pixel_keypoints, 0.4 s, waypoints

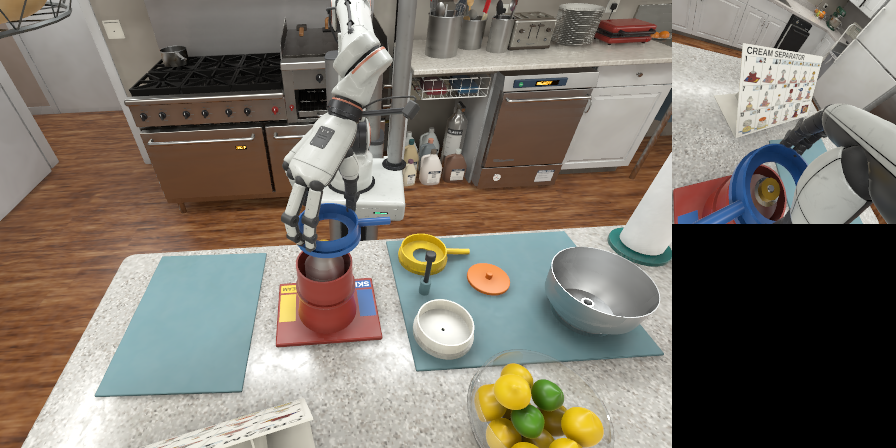R -12 -7 713, 5 78 63, -65 50 -57, 112, tips 22 3 177, 34 135 179, 8 137 178, -14 61 79, -31 60 72. Base. Camera 1653, -3 -77 -64

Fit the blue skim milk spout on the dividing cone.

R484422502509483490463521515t501521501i500493502m500487500r500500500l501500500 B500500500
